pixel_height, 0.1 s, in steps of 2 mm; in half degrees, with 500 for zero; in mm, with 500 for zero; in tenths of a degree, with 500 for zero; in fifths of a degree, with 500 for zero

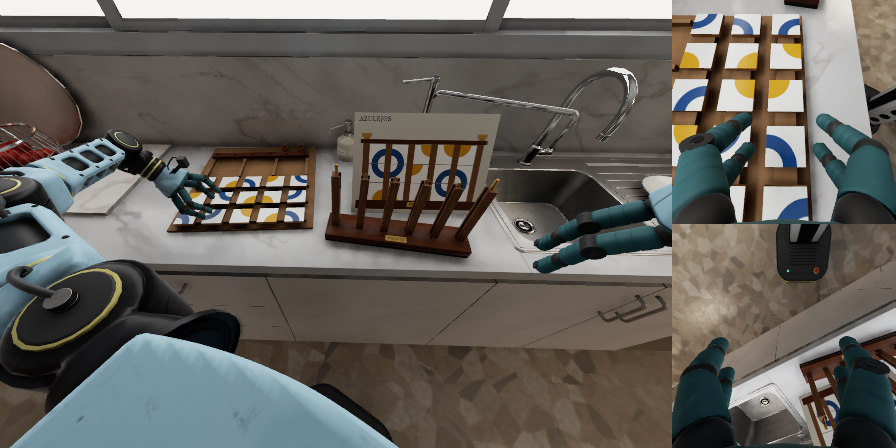R 307 225 118, 0 100 0, -85 0 52, 112, tips 19 -66 131, 19 66 131, -19 66 131, -19 -66 131. L -374 461 489, 61 79 2, 3 0 -100, 66, tips 18 41 131, 19 -41 131, -19 -41 131, -19 41 131. Base. Head 32 49. Camera 1467, 0 75 66, 100 0 0

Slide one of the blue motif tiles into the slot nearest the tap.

R617278621500500500500i500500500m500500500 L210203499500500500501t500500500i500500500m500500500r500500500 B500500500
